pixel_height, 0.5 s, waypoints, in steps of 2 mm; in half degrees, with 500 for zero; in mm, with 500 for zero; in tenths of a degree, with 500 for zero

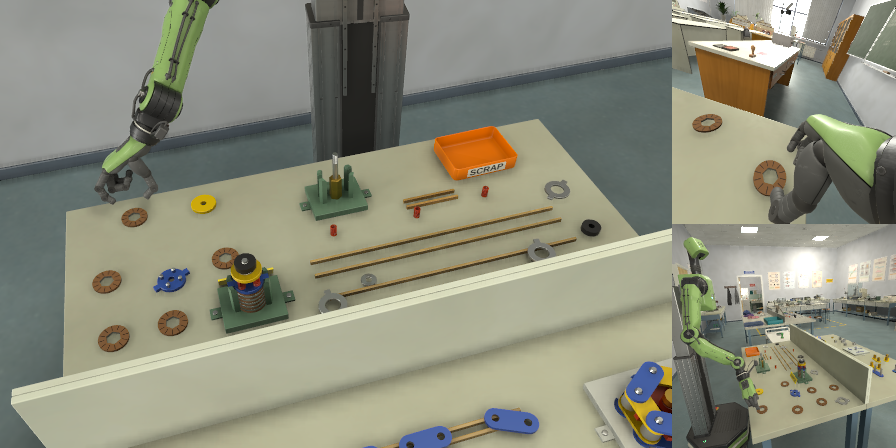R -448 908 947, 7 95 -32, -98 0 -21, 37, tips 15 11 113, 15 83 114, 6 44 74, -10 40 66. Base. Camera 1749, -1 72 69, 100 1 0

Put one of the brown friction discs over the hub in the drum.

R132216404500487500501t500500500i500500500m500500500r500500500
